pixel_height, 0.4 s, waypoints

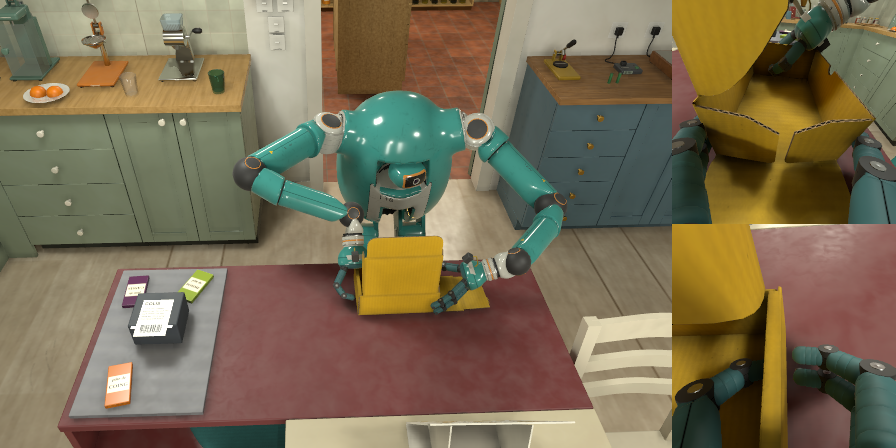R 62 1092 974, 7 70 -71, -100 2 -8, 14, tips 0 -16 129, 12 15 130, -12 16 130. L 269 1078 1016, -93 38 -1, -2 -2 100, 126, tips 0 77 145, 12 -79 145, -12 -81 144. Base. Camera 1113, 0 64 76, 100 0 0

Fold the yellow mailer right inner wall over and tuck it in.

R357301016499507505496t500497500i500492500m500492500 L429284035500501500499t500495502i500507503m500501500 B500500500
